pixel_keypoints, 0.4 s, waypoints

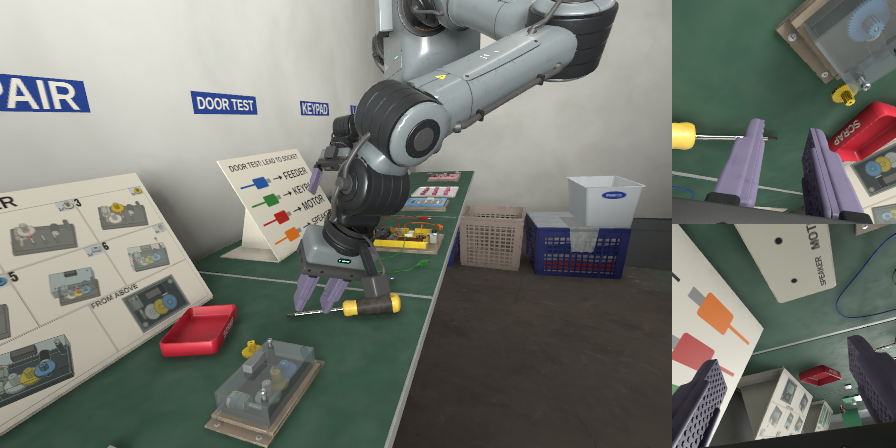R -23 -97 1001, -27 92 -30, 84 7 -53, 94. L -33 114 534, -36 76 54, -91 -17 -38, 32. Base. Camera 320, -7 -96 -25

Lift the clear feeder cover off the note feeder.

R502393500 L461508455435614459472623422 B500500500
